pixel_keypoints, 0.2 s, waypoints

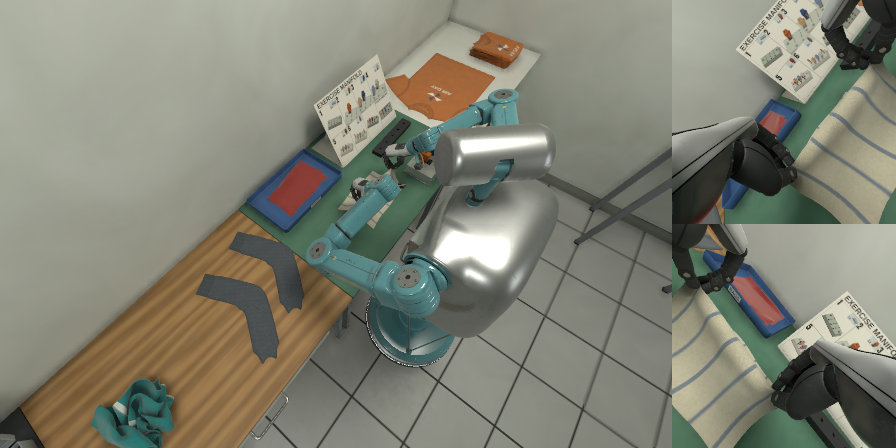R 224 -232 1217, 1 44 90, -88 -42 22, 0, tips 16 41 122, 21 55 125, 4 52 124. L 93 -94 1143, -4 49 87, 62 69 -37, 0, tips 16 -41 122, 21 -55 124, 4 -54 124. Base. Camera 1064, -1 -49 -87

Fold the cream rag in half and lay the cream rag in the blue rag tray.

R556373464553406468548403467t500503499i499496499m500499500 L522425460520458465517452465t500496499i500503499m500502499
